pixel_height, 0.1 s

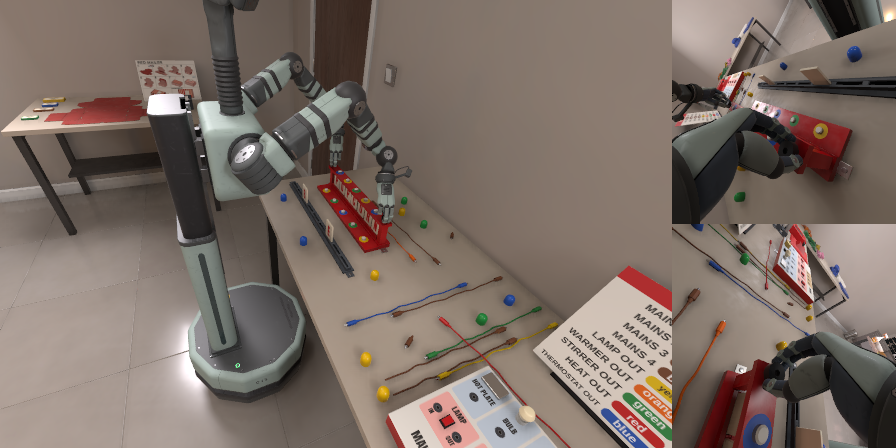R 207 586 836, 1 100 1, -2 1 -100, 19, tips 14 20 105, 21 52 106, 6 52 106, -8 36 47. L 28 589 1237, 2 100 0, -1 0 100, 18, tips 11 -22 104, 19 -50 105, 5 -55 105, -9 -36 47. Base. Camera 714, 4 60 80, 100 -7 0

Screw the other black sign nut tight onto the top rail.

R384217127500553501485t501523493i497488496m499488495r500500500 L332162124500555500485t501480494i499509497m501513495r500500500 B500500500
